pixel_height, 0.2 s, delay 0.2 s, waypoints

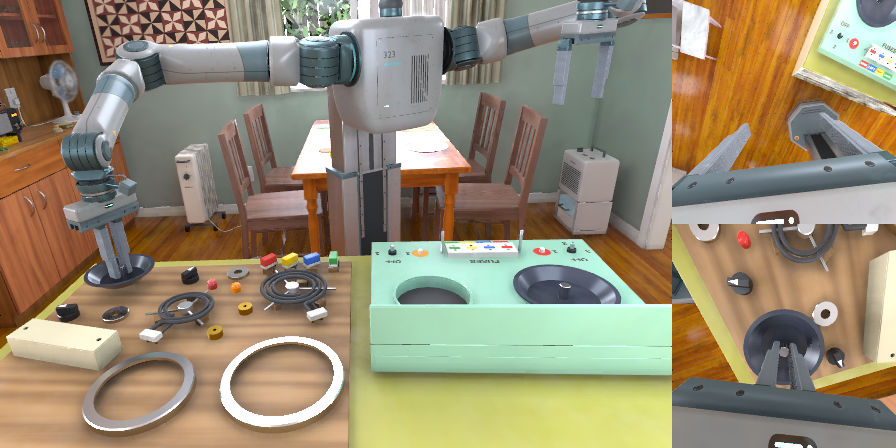R -489 447 834, -1 100 0, -51 0 -86, 17. L 572 177 1095, 0 100 0, -89 0 -46, 128. Base. Camera 507, -2 40 92, 100 5 0

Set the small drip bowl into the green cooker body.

R163265080500498500483 L578095330500500500500 B500499500
